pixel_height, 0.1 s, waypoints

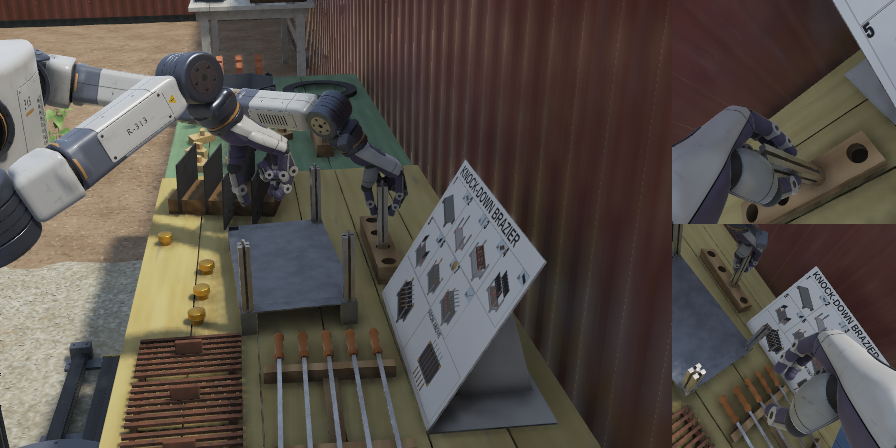R -122 440 1148, 0 100 0, 85 0 53, 36, tips 15 21 124, 24 72 125, 6 72 125, -10 40 66, -21 39 60. L 87 610 1500, 0 100 1, -99 0 -11, 18, tips 15 -28 125, 24 -60 126, 7 -61 126, -10 -41 66, -21 -39 60. Base. Camera 732, -1 39 92, 100 2 0

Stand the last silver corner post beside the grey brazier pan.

R260193292500501500501t500499500i500500500m500501500r500500500l500500500 L383207122499501501483t502482495i499504498m499503498r500500497l500500497 B500500500
